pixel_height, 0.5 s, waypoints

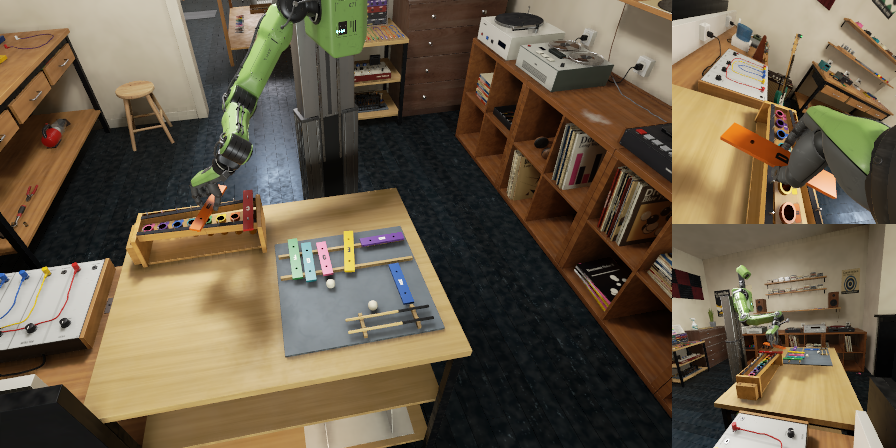R -402 761 924, -7 100 -7, -98 -5 21, 15, tips 15 26 124, 15 67 125, 7 45 63, -11 44 55. Base. Camera 981, -2 68 74, 100 3 0

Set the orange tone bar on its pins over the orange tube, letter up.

R208204221500500500486t502524492i504476492m500500501r500500500 B500500442
